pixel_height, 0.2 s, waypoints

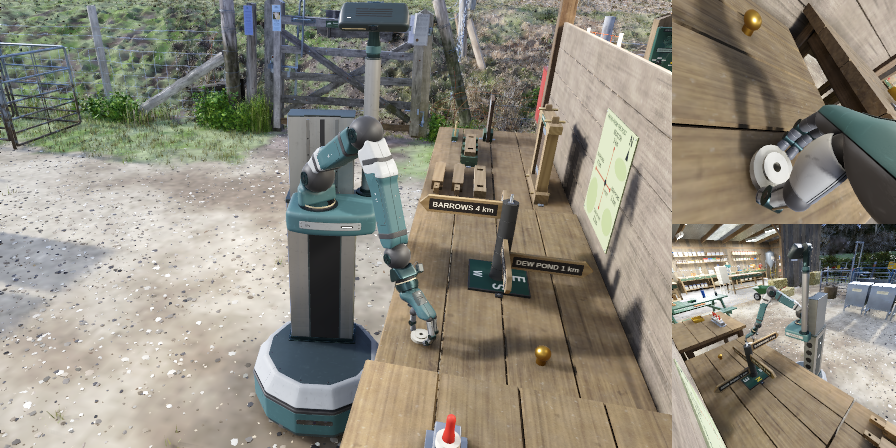R 252 909 1135, 0 100 0, 54 0 -84, 49, tips 15 12 124, 21 76 125, 4 75 125. Base. Camera 931, 0 44 90, 100 -1 0

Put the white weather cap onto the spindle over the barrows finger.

R423313092500500500486t501517498i500489498m500492498 B500500500
